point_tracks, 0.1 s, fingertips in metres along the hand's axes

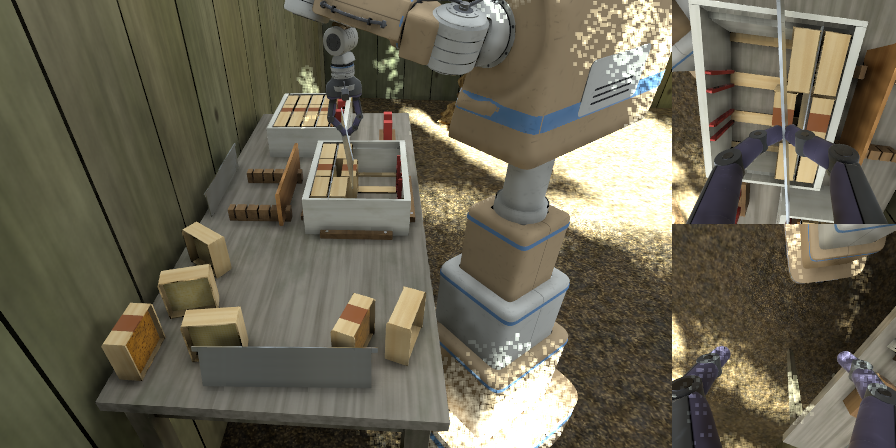R 539 -411 1378, 4 81 58, -92 26 -30, 111, tips 0 -64 146, 0 64 146. L 29 -256 1181, 7 82 57, -99 10 -2, 0, tips 0 7 145, 0 -6 146. Base. Camera 728, -4 -81 -58
0: (511.2, 55.6, 1.308)
1: (519.9, 91.1, 1.397)
2: (487.1, 98.2, 1.358)
3 thumb: (0.000, -0.064, 0.146)
4 index: (0.000, 0.064, 0.146)
10: (342.7, 85.7, 1.113)
11: (341.9, 129.9, 1.181)
12: (349.1, 129.2, 1.182)
13 thumb: (0.000, 0.007, 0.145)
14 index: (0.000, -0.006, 0.146)
base: (0.000, 0.000, 0.000)

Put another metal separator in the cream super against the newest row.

0: (511.3, 55.6, 1.308)
1: (519.9, 91.1, 1.398)
2: (487.2, 98.1, 1.358)
3 thumb: (0.000, -0.064, 0.147)
10: (353.6, 81.6, 1.131)
11: (352.1, 125.3, 1.199)
12: (359.3, 124.9, 1.198)
13 thumb: (0.000, -0.007, 0.138)
14 index: (0.000, 0.016, 0.134)
